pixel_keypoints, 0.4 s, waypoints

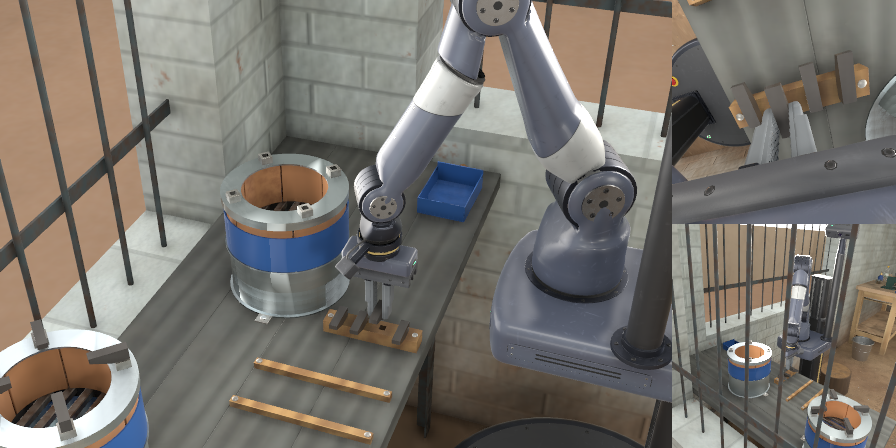R 71 137 1548, 3 82 58, -93 -18 31, 13. Base. Camera 1073, -2 -82 -57

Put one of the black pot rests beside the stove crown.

R521383491527481491517475492 B500500500
